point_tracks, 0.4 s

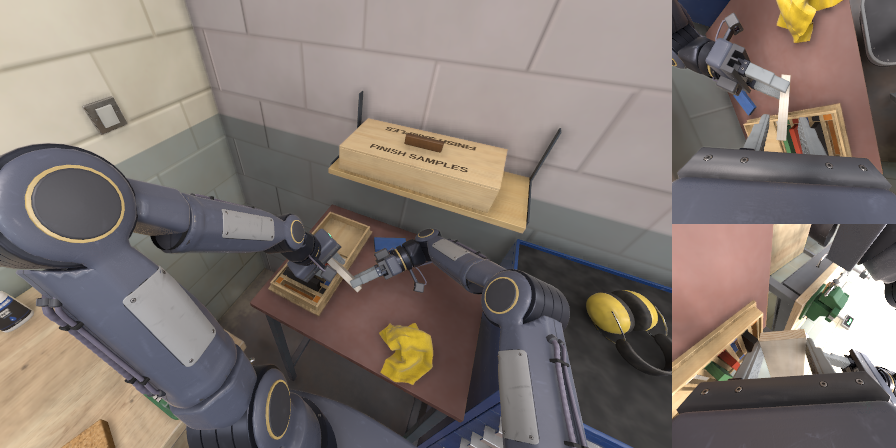R 53 155 753, -90 44 5, -8 -6 -99, 57. L -7 108 691, 42 40 81, -70 72 1, 40. Base. Camera 777, 0 -71 -70
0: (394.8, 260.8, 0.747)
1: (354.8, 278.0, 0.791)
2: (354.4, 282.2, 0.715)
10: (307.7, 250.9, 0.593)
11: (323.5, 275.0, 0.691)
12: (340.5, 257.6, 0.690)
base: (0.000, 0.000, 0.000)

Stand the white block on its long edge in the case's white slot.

0: (394.6, 260.8, 0.746)
1: (354.6, 278.3, 0.786)
2: (354.3, 281.9, 0.719)
10: (309.8, 252.8, 0.601)
11: (325.5, 276.5, 0.699)
12: (342.2, 259.2, 0.698)
